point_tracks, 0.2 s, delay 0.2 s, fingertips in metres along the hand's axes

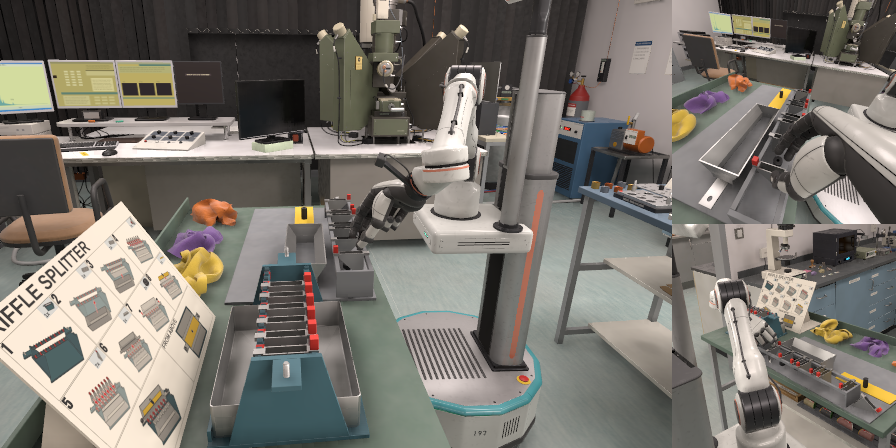R 59 32 1038, -49 82 31, -8 -39 92, 28, tips 21 41 176, 34 91 178, 9 91 178, -14 57 94, -31 56 84. Base. Camera 509, 1 -94 -35
0: (385.7, 194.6, 1.000)
1: (360.9, 240.8, 1.016)
2: (358.3, 232.4, 1.060)
3 thumb: (0.021, 0.041, 0.176)
4 index: (0.034, 0.091, 0.178)
5 middle: (0.009, 0.091, 0.178)
6 ring: (-0.014, 0.057, 0.094)
7 little: (-0.031, 0.056, 0.084)
base: (0.000, 0.000, 0.000)

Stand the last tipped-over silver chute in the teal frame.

0: (385.9, 190.2, 0.997)
1: (360.9, 236.6, 1.013)
2: (358.4, 228.3, 1.057)
6 ring: (-0.014, 0.057, 0.093)
7 little: (-0.030, 0.056, 0.084)
